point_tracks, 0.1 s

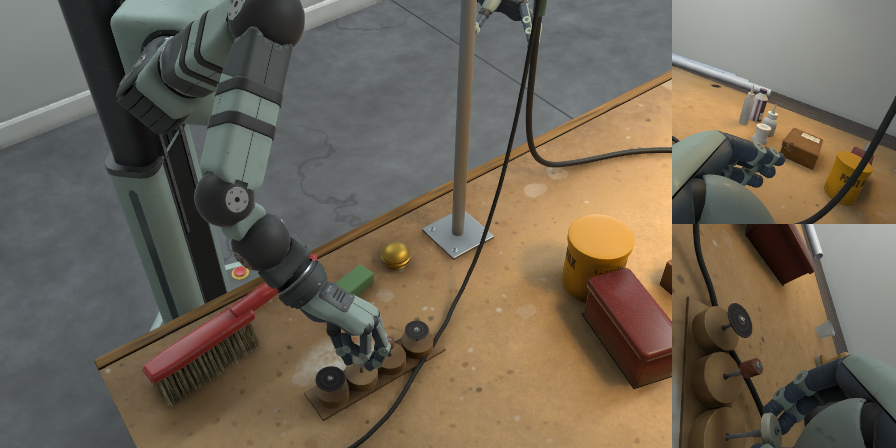R 31 170 981, 15 87 47, 94 3 -34, 17, tips 12 24 104, 20 54 105, 5 53 105, -8 35 51. L 265 -301 1243, -28 89 -36, -93 -16 33, 81, tips 13 10 103, 18 -89 104, 3 -89 105, -11 -90 102. Camera 863, -8 -71 -70
0: (346.2, 278.0, 0.925)
1: (345.8, 355.7, 0.987)
2: (373.4, 358.2, 0.975)
3: (0.012, 0.024, 0.104)
4: (0.020, 0.054, 0.105)
5: (0.005, 0.053, 0.105)
6: (-0.008, 0.035, 0.051)
10: (514.1, -21.5, 1.286)
11: (468.5, 33.8, 1.260)
12: (531.0, 38.8, 1.226)
13: (0.013, 0.010, 0.103)
14: (0.018, -0.089, 0.104)
15: (0.003, -0.089, 0.105)
16: (-0.011, -0.090, 0.102)

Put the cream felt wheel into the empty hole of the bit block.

0: (348.8, 271.7, 0.938)
1: (351.6, 354.9, 0.988)
2: (368.3, 356.1, 0.980)
3: (0.013, 0.028, 0.104)
4: (0.020, 0.052, 0.104)
5: (0.005, 0.051, 0.105)
10: (514.1, -21.4, 1.286)
11: (468.4, 34.0, 1.259)
12: (530.9, 38.9, 1.225)
